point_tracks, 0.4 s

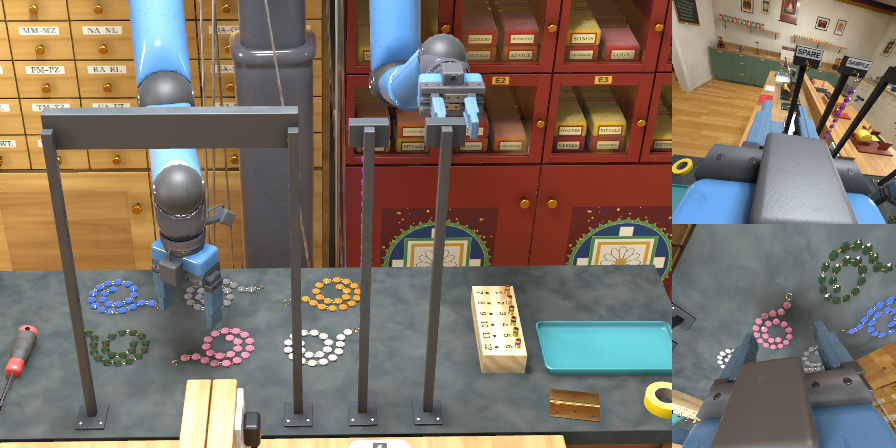R -231 133 1770, 0 82 57, -87 -28 41, 82. L 174 -139 1601, 2 57 -82, -100 1 -2, 34. Base. Camera 1213, 1 -82 -57
0: (183.3, 245.5, 1.702)
1: (215.6, 317.5, 1.749)
2: (163.2, 297.2, 1.791)
10: (448.2, 86.6, 1.699)
11: (437.8, 125.9, 1.600)
12: (475.9, 125.7, 1.601)
base: (0.000, 0.000, 0.000)

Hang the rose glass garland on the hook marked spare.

0: (174.8, 263.4, 1.709)
1: (198.5, 338.9, 1.747)
2: (162.8, 310.1, 1.805)
10: (504.3, 95.2, 1.715)
11: (498.2, 134.7, 1.615)
12: (535.8, 134.3, 1.617)
